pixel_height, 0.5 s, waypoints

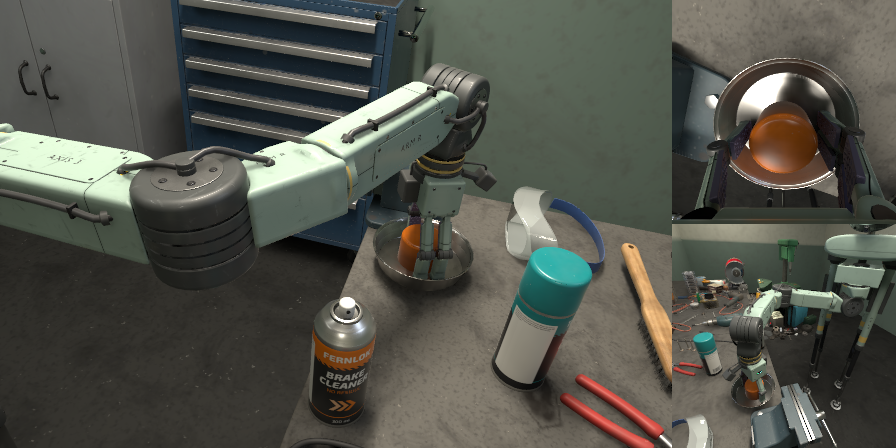R 160 492 615, 0 100 0, 15 0 -99, 80. Camera 522, 4 59 81, 100 -7 0

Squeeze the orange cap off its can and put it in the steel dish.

R423200121503500484503
